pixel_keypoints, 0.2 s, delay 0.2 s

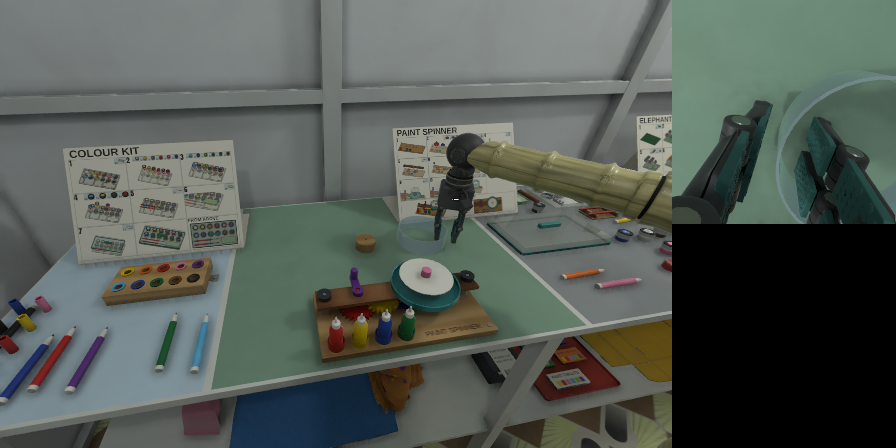R 310 22 817, 0 84 54, -95 -17 26, 31. Base. Camera 1305, 0 -84 -54

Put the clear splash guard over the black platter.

R618453500612512505605510495 B500500500
